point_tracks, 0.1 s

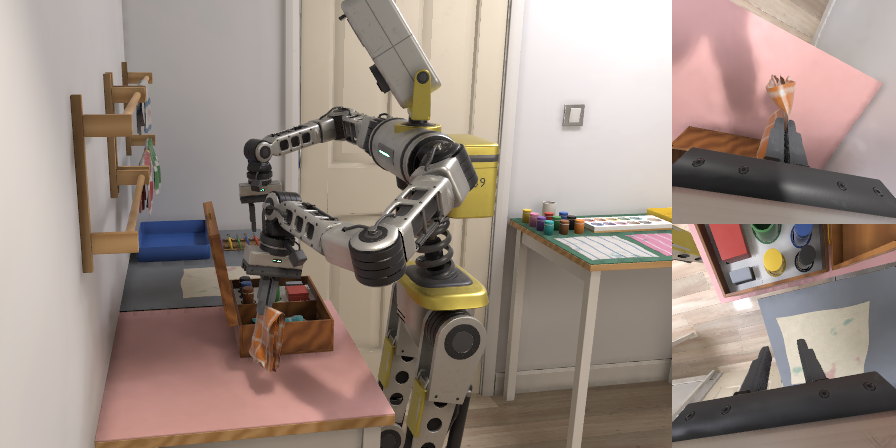R -200 6 2010, 3 96 26, -98 9 -20, 37. L -143 167 1466, -20 96 20, -92 -11 -39, 3. Base. Camera 716, 2 -97 -25
0: (259.2, 182.4, 1.979)
1: (272.0, 224.5, 2.016)
2: (251.3, 226.3, 2.005)
10: (274.2, 249.7, 1.442)
11: (257.7, 306.6, 1.462)
12: (268.7, 307.3, 1.471)
base: (0.000, 0.000, 0.000)

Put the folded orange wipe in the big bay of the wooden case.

10: (278.3, 236.3, 1.453)
11: (260.4, 292.7, 1.472)
12: (272.7, 293.8, 1.482)
